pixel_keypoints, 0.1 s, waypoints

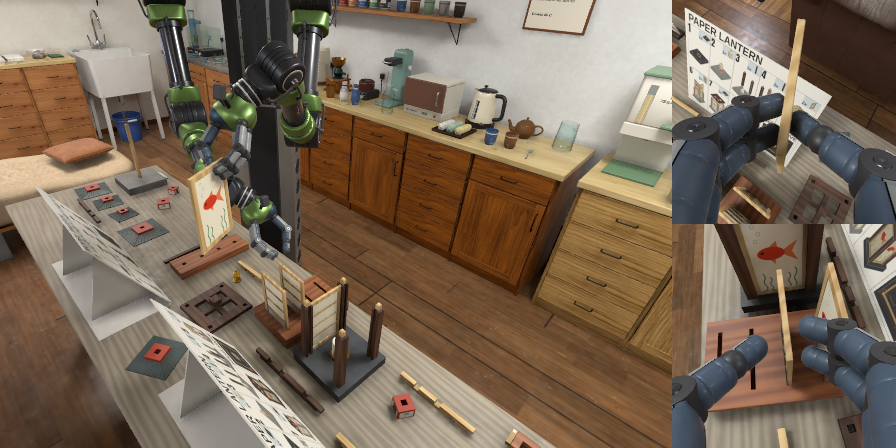R -147 67 984, 47 87 -15, -77 32 -55, 21, tips 0 -20 145, 12 18 147, -12 19 147. L -217 -102 708, -19 95 -25, -97 -13 21, 0, tips 0 10 144, 12 -7 147, -12 -7 146. Base. Camera 795, 4 -84 -54

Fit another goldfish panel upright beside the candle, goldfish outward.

R424496507451552506439560511t500500500m500499500 L397331500378415499386417501t500483492i500515493m500513494 B500500500
